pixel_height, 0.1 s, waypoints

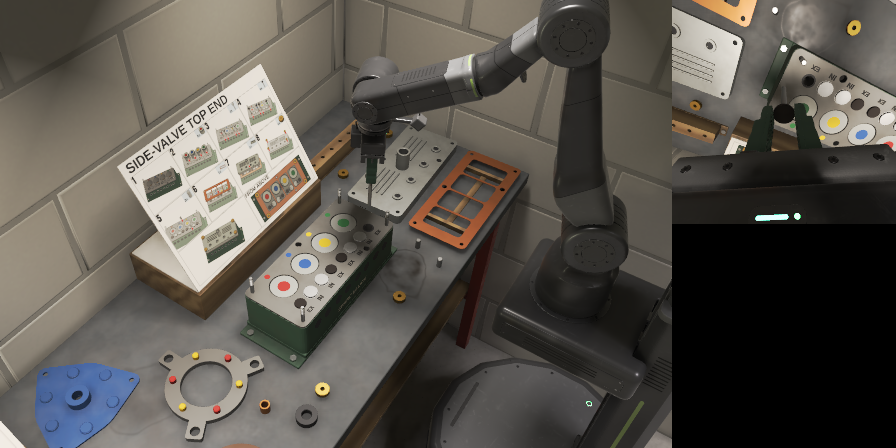R 78 917 1049, 0 100 1, -7 1 -100, 22. Base. Camera 1149, 0 71 70, 100 0 0

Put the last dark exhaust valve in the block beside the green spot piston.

R370186225499500500478 B500500500
